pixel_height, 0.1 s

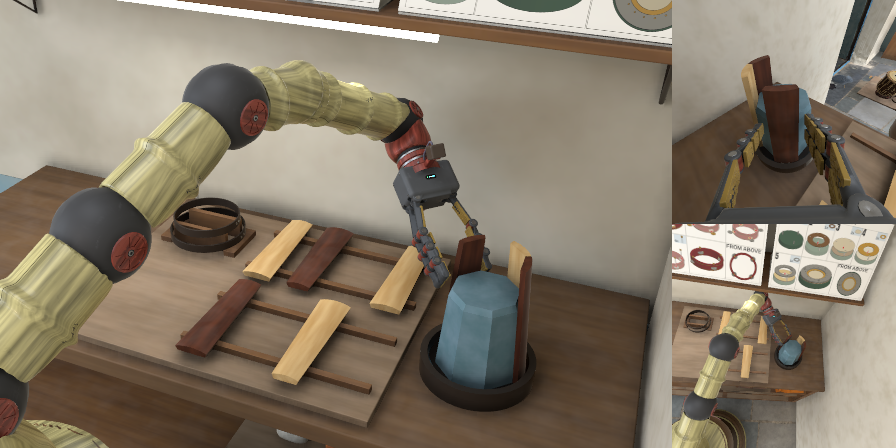R 201 683 1007, 32 53 -78, -93 1 -38, 66. Base. Camera 839, 0 52 86, 100 -1 0

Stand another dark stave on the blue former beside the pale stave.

R459262159 B500500500
